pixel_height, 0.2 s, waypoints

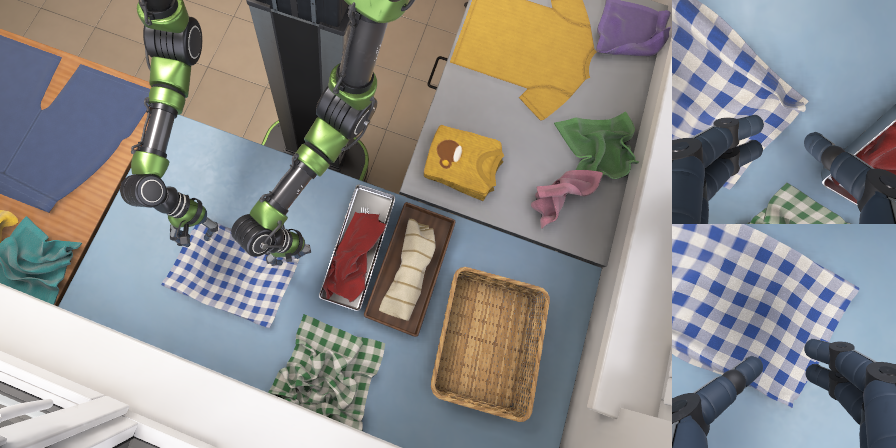R -361 1134 232, -7 95 -32, -98 -12 -16, 34, tips 0 -26 146, 12 25 147, -12 25 147. L -120 1170 188, -6 99 -11, 98 8 18, 33, tips 0 26 146, 12 -25 147, -12 -25 147. Base. Camera 1268, 1 97 23, 100 -1 0

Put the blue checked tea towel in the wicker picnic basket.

R195244134500519487500t500500500i500500500m500500500 L287258094503521497501t500500500i500500500m500501500 B500500500
